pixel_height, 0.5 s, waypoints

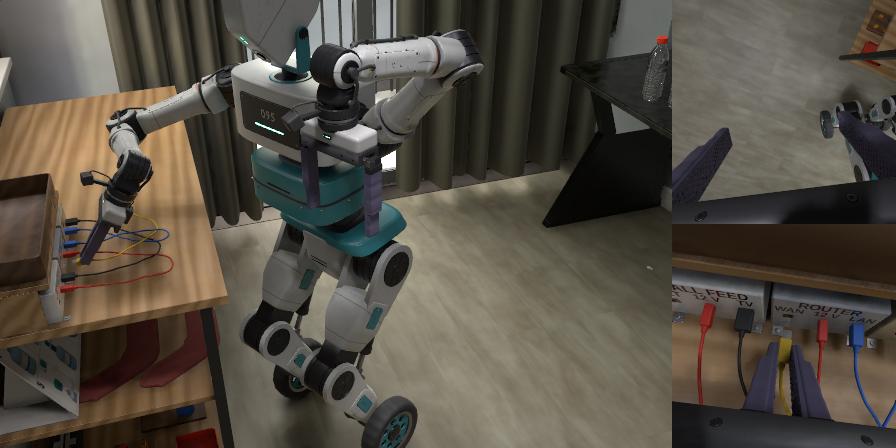R -626 937 1420, -56 82 -15, -26 0 97, 14. L -16 630 1057, 0 100 0, -71 0 71, 128. Base. Camera 991, -2 52 85, 100 4 0

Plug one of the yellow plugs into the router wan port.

R078257052500500500486 L341213361
